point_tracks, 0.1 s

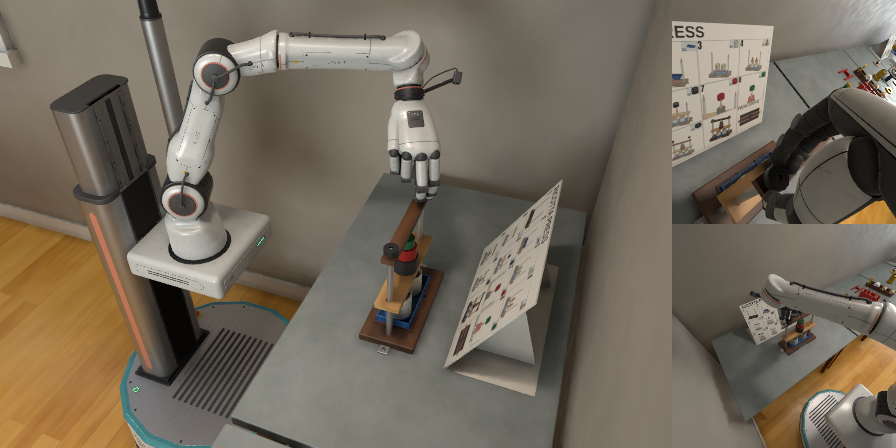R 195 -86 1329, 5 78 62, 6 62 -78, 32, tips 21 40 176, 33 93 178, 9 93 177, -14 58 86, -31 56 78. Base. Camera 1055, -4 -78 -62
0: (423.3, 139.4, 1.255)
1: (418.8, 178.9, 1.350)
2: (422.7, 191.9, 1.309)
3: (0.021, 0.040, 0.176)
4: (0.033, 0.093, 0.178)
5: (0.009, 0.093, 0.177)
6: (-0.014, 0.058, 0.086)
7: (-0.031, 0.056, 0.078)
base: (0.000, 0.000, 0.000)

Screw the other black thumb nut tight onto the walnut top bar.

0: (423.4, 138.6, 1.253)
1: (418.7, 177.5, 1.350)
2: (423.1, 191.9, 1.306)
3: (0.022, 0.036, 0.177)
4: (0.033, 0.097, 0.179)
5: (0.009, 0.097, 0.178)
6: (-0.014, 0.055, 0.091)
7: (-0.030, 0.056, 0.083)
